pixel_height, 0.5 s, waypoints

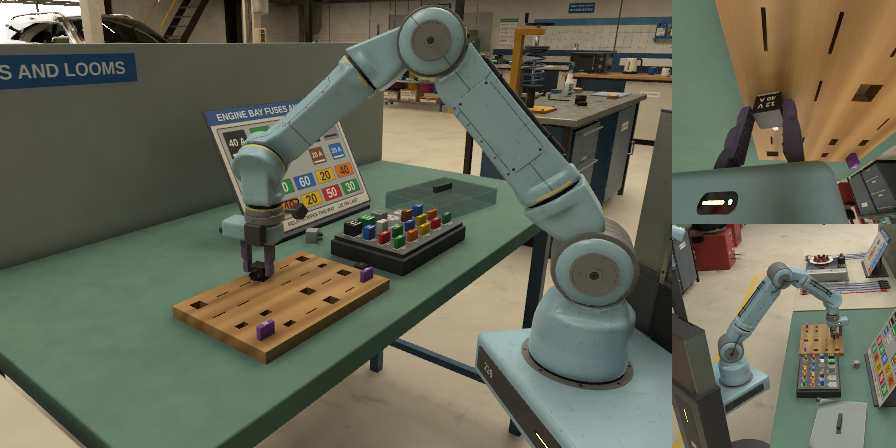R -122 386 878, 0 100 0, 91 0 -40, 34. Base. Camera 429, 0 33 95, 100 0 0

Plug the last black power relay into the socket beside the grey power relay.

R268267042440500528500 B500500500
